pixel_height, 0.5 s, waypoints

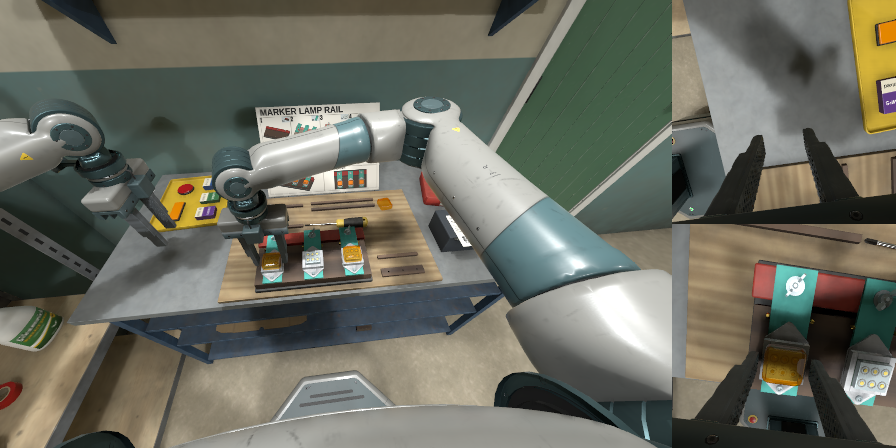R -164 485 306, 0 100 0, 99 0 11, 59. L -415 425 341, 0 100 0, -11 0 99, 45. Base. Camera 573, 0 76 66, 100 0 0

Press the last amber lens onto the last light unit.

R300231121501535501500 L164231148500500500500 B500500500
